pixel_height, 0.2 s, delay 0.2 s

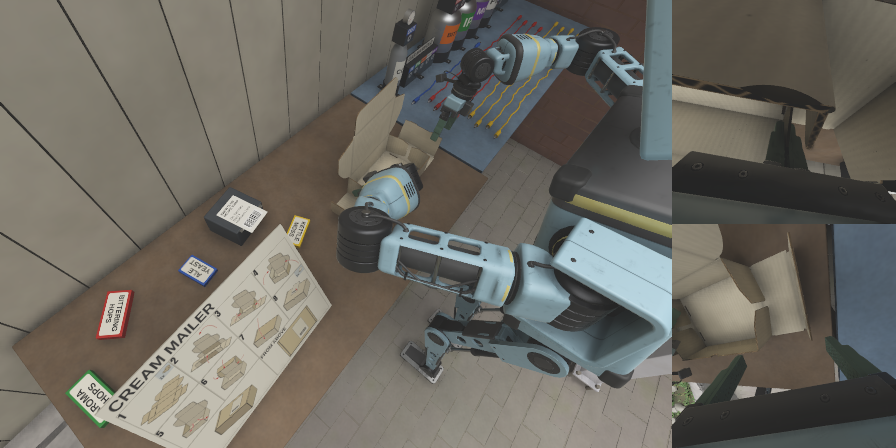R 392 730 799, -17 96 -22, 60 27 75, 110. L 127 819 610, -48 79 38, -62 0 -78, 2. Base. Camera 858, 6 86 51, 100 -7 0

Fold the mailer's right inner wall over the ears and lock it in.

R432145075502500498500 L356193029502500503498 B500500500
